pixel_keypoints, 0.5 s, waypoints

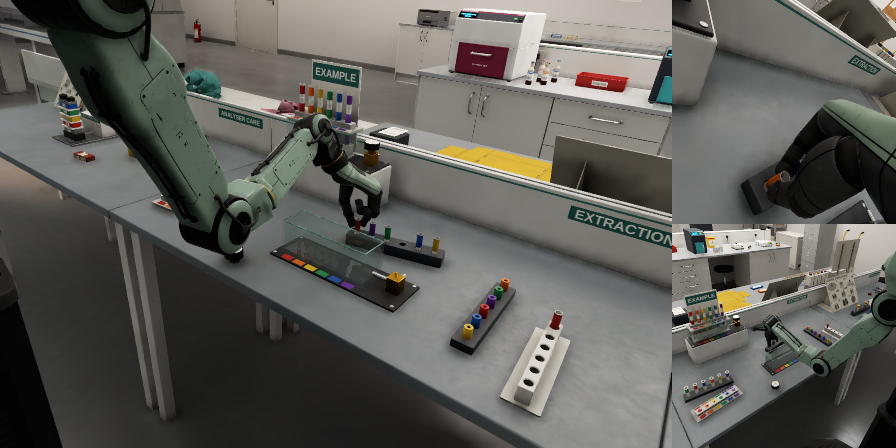R 55 -9 1180, -6 89 45, 99 -2 17, 1, tips 20 42 149, 21 71 150, 8 53 87, -13 48 77. Base. Camera 587, 5 -89 -45

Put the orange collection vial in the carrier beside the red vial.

R526418495519486495524486494t500503499i501496499m500500498r500500498 B500500500
